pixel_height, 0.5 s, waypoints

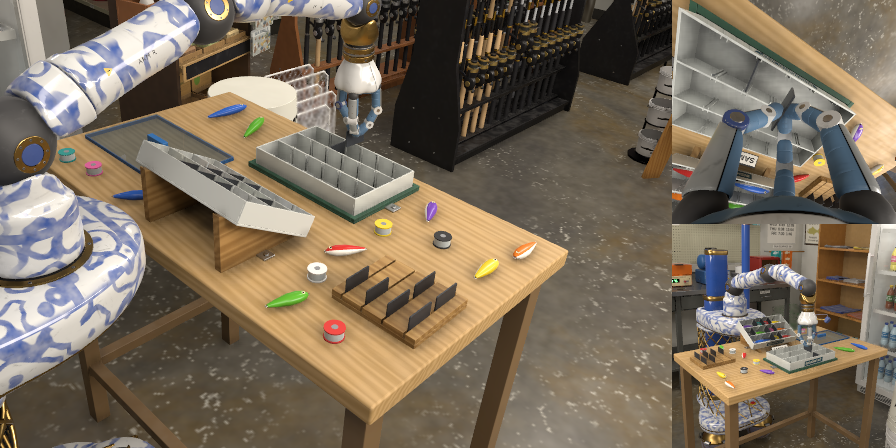R 76 548 1231, 5 100 6, 73 0 -69, 0, tips 0 -9 146, 7 4 145, -5 4 146. Base. Camera 647, 3 53 85, 100 -6 0

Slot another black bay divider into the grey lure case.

R354131089501500500500t500510494i488492492m512492492 B500500500
